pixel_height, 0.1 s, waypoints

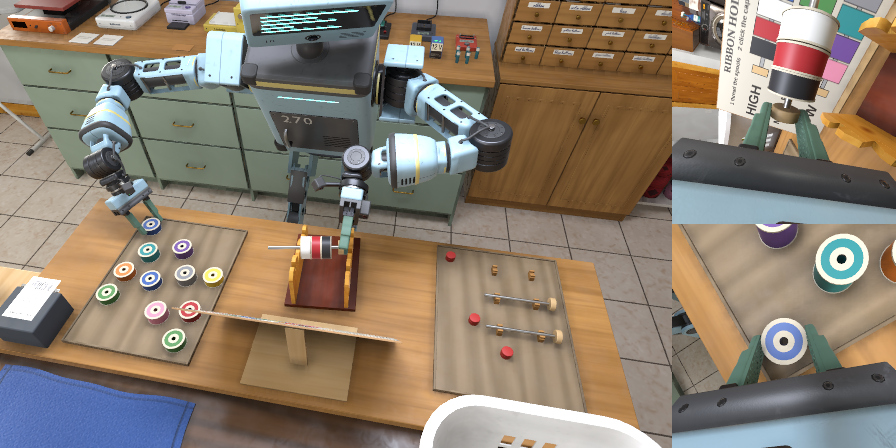R -539 926 871, 42 87 -26, -51 -1 -86, 50. L 16 749 635, -17 40 -90, -1 91 41, 30. Base. Camera 955, 0 73 68, 100 0 0

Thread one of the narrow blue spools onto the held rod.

R147218053500499499490 L343245206500500499470 B500500500
